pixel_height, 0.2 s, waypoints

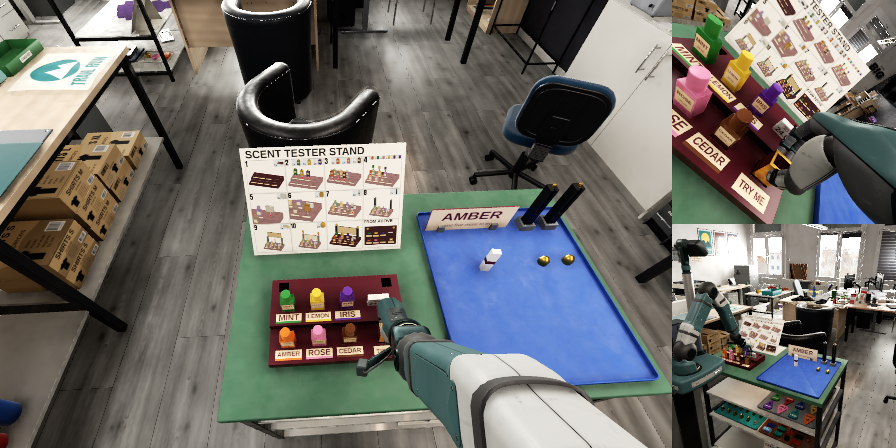R 111 698 239, 4 100 2, -7 -1 100, 21, tips 16 29 124, 21 64 125, 4 65 125. Base. Head 87 53. Camera 776, 0 80 61, 100 0 0

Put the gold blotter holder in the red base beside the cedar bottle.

R385329073499501499486t503518494i499486496m500495498 B500500500
